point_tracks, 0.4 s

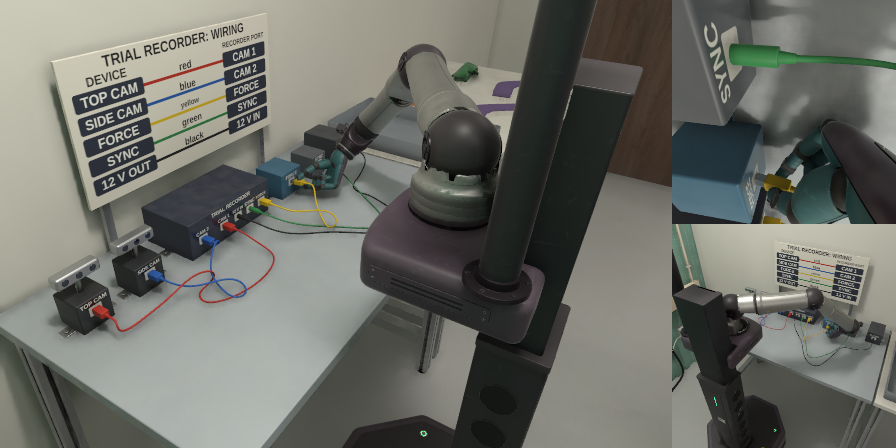R -94 -118 1404, -91 29 -28, 12 86 50, 1, tips 16 36 124, 16 58 125, 7 45 63, -10 43 56, -22 42 51. Base. Camera 1502, 3 -84 -54
0: (340.4, 169.0, 1.438)
1: (300.2, 176.9, 1.398)
2: (301.4, 183.7, 1.409)
3: (0.016, 0.036, 0.124)
4: (0.016, 0.058, 0.125)
5: (0.007, 0.045, 0.063)
6: (-0.010, 0.043, 0.056)
7: (-0.022, 0.042, 0.051)
base: (0.000, 0.000, 0.000)

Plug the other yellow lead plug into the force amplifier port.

0: (338.4, 168.5, 1.439)
1: (298.3, 176.7, 1.401)
2: (299.4, 183.1, 1.411)
3: (0.018, 0.054, 0.118)
4: (0.019, 0.041, 0.119)
6: (-0.010, 0.042, 0.056)
7: (-0.021, 0.041, 0.051)
